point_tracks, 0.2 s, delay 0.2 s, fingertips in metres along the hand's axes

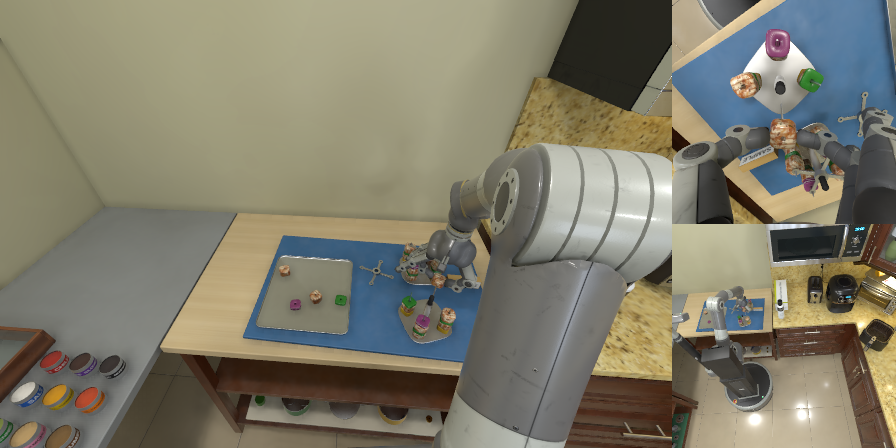R 287 158 791, -3 76 65, -80 -40 44, 30, tips 0 -28 158, 30 107 171, 0 25 160, -30 101 174. Base. Head -2 39. Camera 754, 0 -78 -63
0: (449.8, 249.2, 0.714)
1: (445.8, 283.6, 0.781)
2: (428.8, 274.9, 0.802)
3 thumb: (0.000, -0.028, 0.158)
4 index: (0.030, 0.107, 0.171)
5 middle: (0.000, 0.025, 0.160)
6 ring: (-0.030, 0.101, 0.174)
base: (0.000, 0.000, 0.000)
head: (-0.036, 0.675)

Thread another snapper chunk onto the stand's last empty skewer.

0: (446.1, 259.1, 0.736)
1: (440.0, 290.5, 0.806)
2: (428.3, 284.3, 0.821)
3 thumb: (0.000, -0.026, 0.156)
4 index: (0.030, 0.102, 0.173)
5 middle: (0.000, 0.020, 0.159)
6 ring: (-0.030, 0.101, 0.173)
